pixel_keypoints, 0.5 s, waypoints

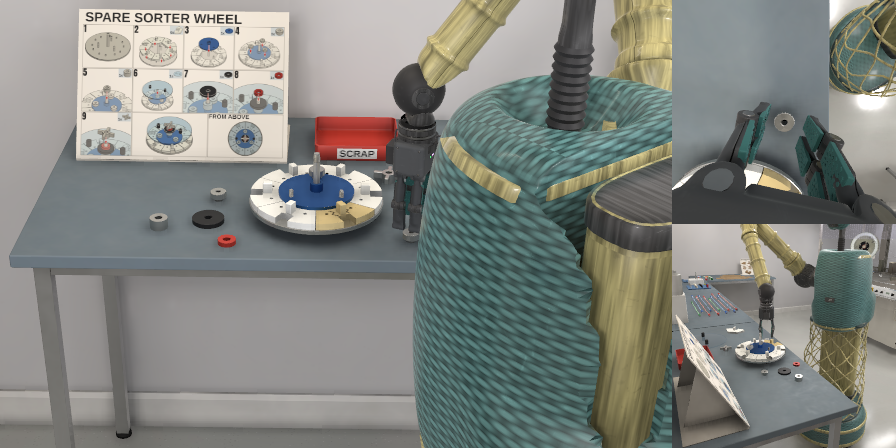R 134 -17 1945, -1 88 47, -39 43 -81, 45. Base. Camera 958, 2 -88 -47

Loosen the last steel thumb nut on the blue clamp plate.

R576310479589406469558410491 B500500500
